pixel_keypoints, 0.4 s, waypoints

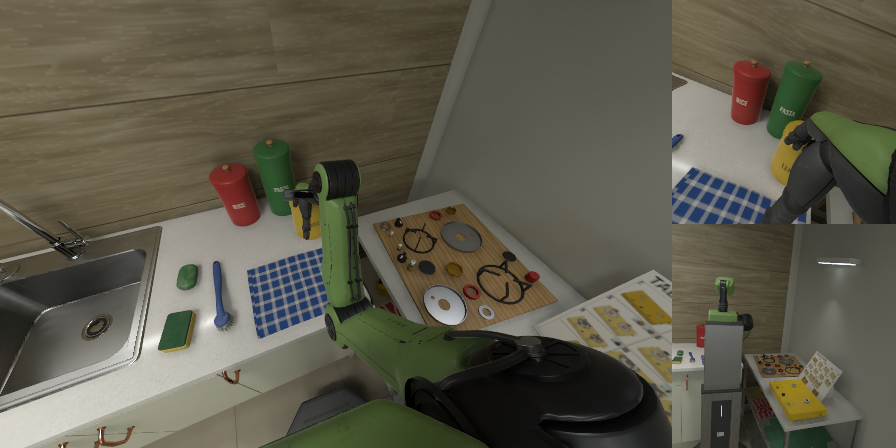R -90 -16 589, -24 70 67, -30 -71 64, 96, tips 15 -12 123, 21 106 124, 4 106 125, -13 107 122. Base. Head -18 48. Camera 1581, 0 -67 -75

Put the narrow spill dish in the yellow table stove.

R473434492471515494462468494t500500500 B508500457
